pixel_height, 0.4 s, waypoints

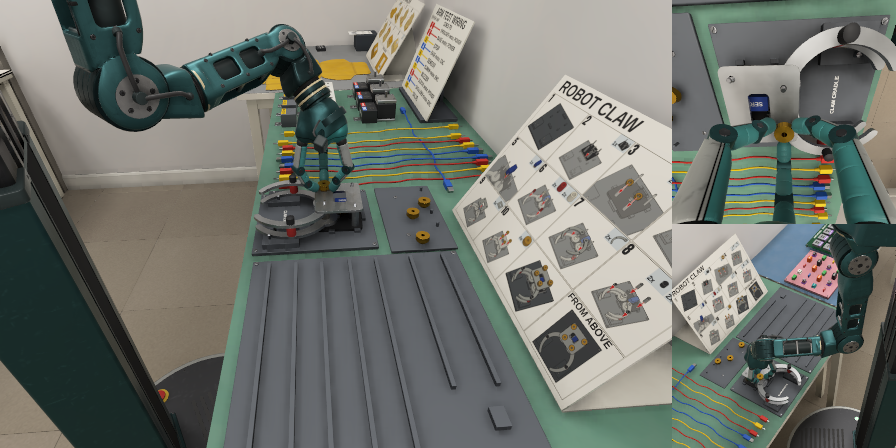R -31 379 667, 0 100 0, -88 0 48, 24, tips 0 -20 152, 17 10 152, -18 10 152. Base. Camera 446, -1 58 81, 100 2 0

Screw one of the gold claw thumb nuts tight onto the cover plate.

R323181067500500500508t500496500i503502500m498502500 B500500500
